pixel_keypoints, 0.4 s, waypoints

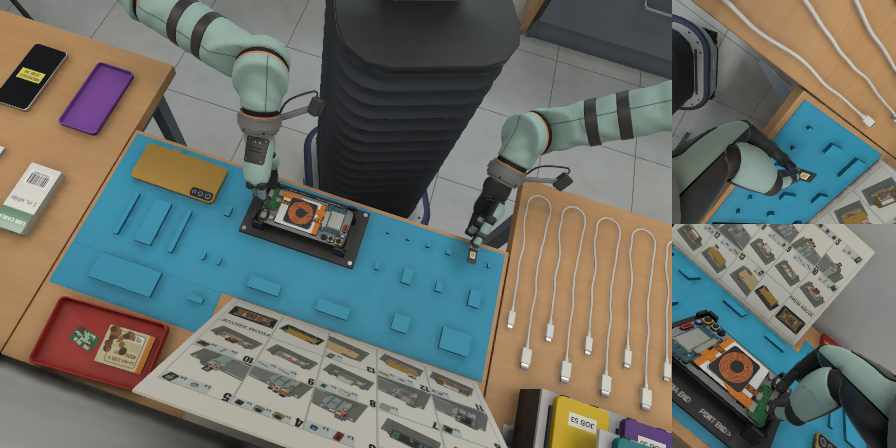R -110 -56 724, 6 41 91, -31 88 -37, 6, tips 12 27 105, 13 53 106, 6 38 53. L 240 33 742, -45 84 -30, 13 -28 -95, 0, tips 14 -35 104, 15 -44 105, 5 -38 52. Base. Camera 724, 8 -36 -93

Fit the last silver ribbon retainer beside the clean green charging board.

R426391514445442510441457513t501510497i501490497m500500500 L660443500t502492497i501510496m500500500 B500500500
